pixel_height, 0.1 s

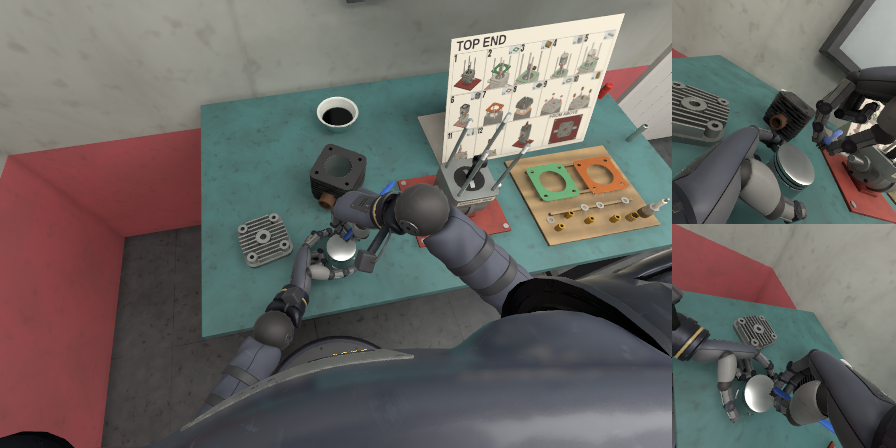R 28 578 271, 0 100 0, -77 0 63, 6, tips 14 38 124, 24 58 125, 6 59 125, -10 43 56, -22 42 51. L 10 656 265, 85 33 42, 44 0 -90, 81, tips 15 1 124, 24 -95 126, 6 -94 126, -10 -41 64, -21 -39 57. Base. Head -16 63. Camera 687, 0 89 45, 100 0 0

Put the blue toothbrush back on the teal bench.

R349233109500500500494t503519492i498489496m500490496r500500500l500500500 Lt500500500i500500500m500500500r500500502l501500502 B500500500 E500500
